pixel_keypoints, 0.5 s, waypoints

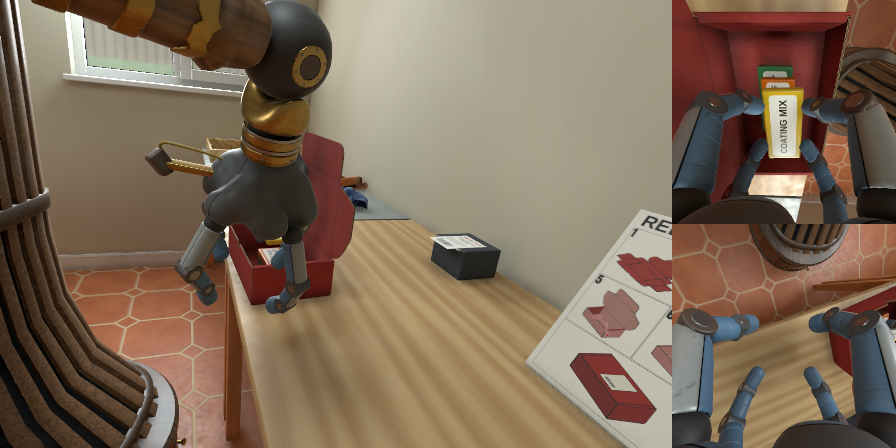R -117 66 501, -26 78 57, 64 -30 70, 92, tips 0 -56 179, 55 0 179, 0 55 179, -55 0 179. L -135 9 807, -11 94 31, -36 26 -90, 68, tips 0 43 178, 45 -1 178, 1 -44 178, -45 0 178. Base. Camera 380, 10 -94 -31

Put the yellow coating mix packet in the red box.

R424462500376599503441551497t500500500i500501500m500500500r500500500 L443453525431541533448526514t500493498i488508496m494510497r510494497 B500500500
